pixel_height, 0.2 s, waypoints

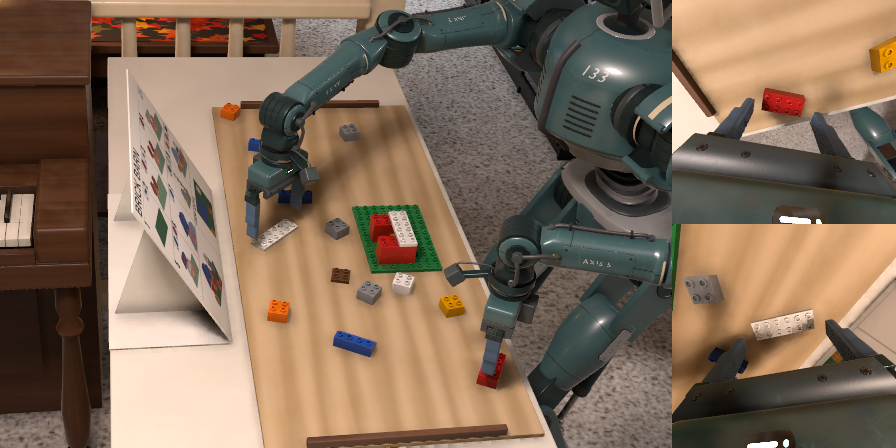R -7 1135 1563, 0 100 0, -60 0 -80, 110. L 349 1126 1246, 1 100 1, 35 -1 94, 80. Base. Camera 1189, 5 59 81, 100 -9 0

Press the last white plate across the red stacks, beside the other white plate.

R274215054500500500500 L495347062500500500500 B500500499
